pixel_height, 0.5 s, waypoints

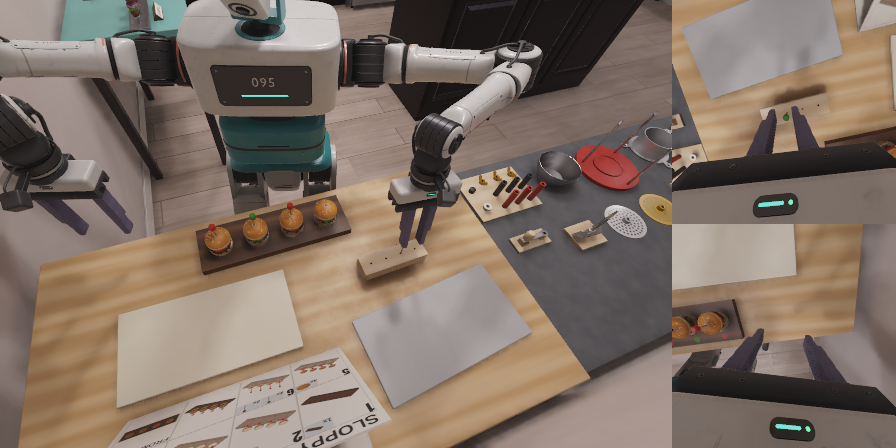R -434 568 346, 0 100 0, -100 0 -7, 74. L 202 616 364, 5 98 -19, -97 0 -26, 29. Base. Camera 736, 4 84 54, 100 -5 0

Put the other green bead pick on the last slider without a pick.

R103225168 L404241090500500500500 B500500500
